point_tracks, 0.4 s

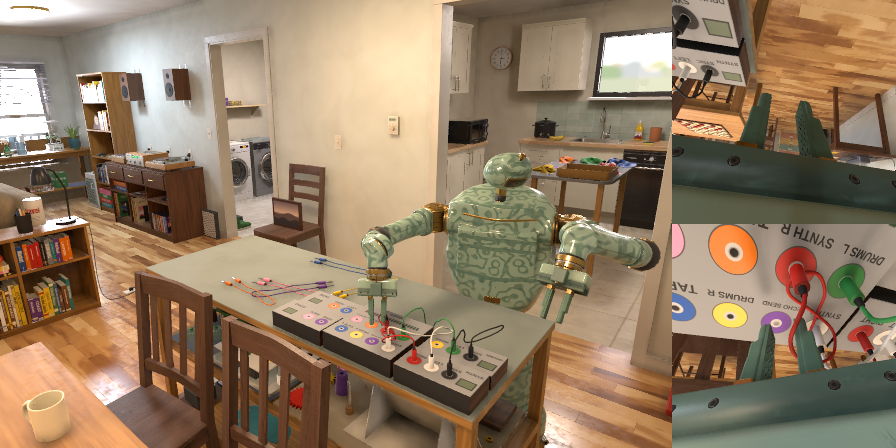R 120 282 1329, -1 100 -3, 98 1 -21, 22. L 532 226 1124, -38 91 -14, 68 18 -71, 27. Base. Camera 758, -3 -96 -28
0: (376.7, 278.4, 1.333)
1: (369.2, 319.4, 1.333)
2: (383.5, 320.1, 1.325)
10: (566.1, 269.7, 1.141)
11: (560.8, 317.9, 1.108)
12: (541.3, 311.8, 1.141)
base: (0.000, 0.000, 0.000)

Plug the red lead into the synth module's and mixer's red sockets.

0: (381.7, 286.9, 1.335)
1: (374.0, 327.8, 1.335)
2: (388.2, 328.7, 1.326)
10: (566.3, 269.8, 1.141)
11: (561.1, 318.0, 1.107)
12: (541.5, 311.9, 1.141)
